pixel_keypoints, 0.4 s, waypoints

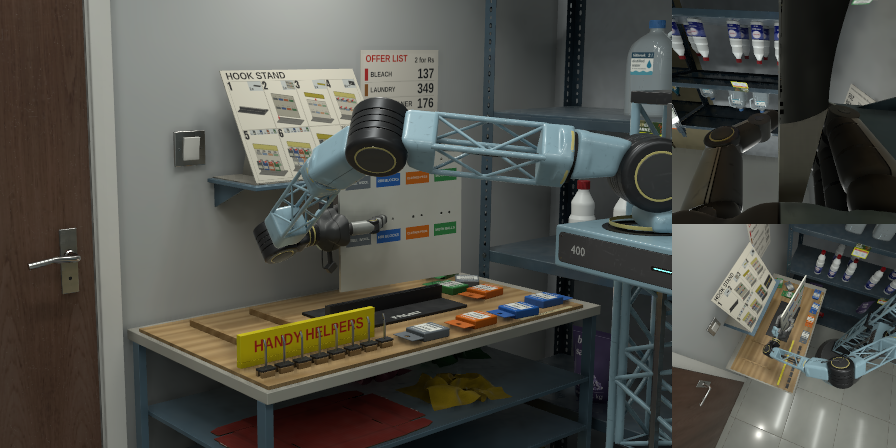R 92 -11 2353, 82 -17 54, -57 -15 81, 1, tips 0 -17 174, 30 7 177, 0 8 177, -30 8 178. Base. Camera 658, 0 -98 -17

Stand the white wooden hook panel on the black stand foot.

R488512517527495521524494518t500534480i500485494m500480490r500477487
